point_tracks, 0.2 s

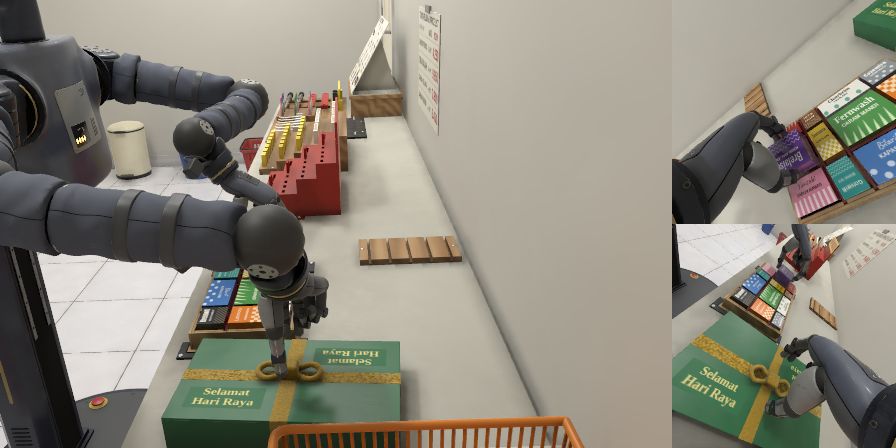R -63 157 777, 5 92 38, 9 -38 92, 73, tips 15 4 125, 24 91 125, 7 92 125, -10 40 66, -22 39 59. L -139 31 1125, 4 93 38, -100 3 3, 50, tips 15 -15 124, 23 -80 125, 6 -80 125, -10 -42 56, -22 -42 51. Base. Camera 535, -4 -92 -38
0: (277.9, 261.2, 0.731)
1: (279.2, 366.8, 0.734)
2: (291.5, 325.6, 0.820)
3: (0.015, 0.004, 0.125)
4: (0.024, 0.091, 0.125)
5: (0.007, 0.092, 0.125)
6: (-0.010, 0.040, 0.066)
7: (-0.022, 0.039, 0.059)
10: (254.4, 178.4, 1.080)
11: (241.4, 240.4, 1.126)
12: (279.0, 239.3, 1.124)
13: (0.015, -0.015, 0.124)
14: (0.023, -0.080, 0.125)
15: (0.006, -0.080, 0.125)
16: (-0.010, -0.042, 0.056)
17: (-0.022, -0.042, 0.051)
base: (0.000, 0.000, 0.000)

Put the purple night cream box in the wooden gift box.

0: (277.7, 260.8, 0.732)
1: (280.4, 361.6, 0.744)
2: (290.1, 329.1, 0.811)
3: (0.015, 0.015, 0.125)
4: (0.024, 0.078, 0.125)
5: (0.007, 0.080, 0.125)
7: (-0.021, 0.039, 0.059)
10: (254.7, 183.7, 1.084)
11: (245.4, 245.2, 1.130)
12: (275.1, 244.4, 1.128)
13: (0.019, -0.060, 0.108)
14: (0.022, -0.055, 0.120)
15: (0.005, -0.056, 0.118)
16: (-0.011, -0.042, 0.057)
17: (-0.021, -0.042, 0.051)
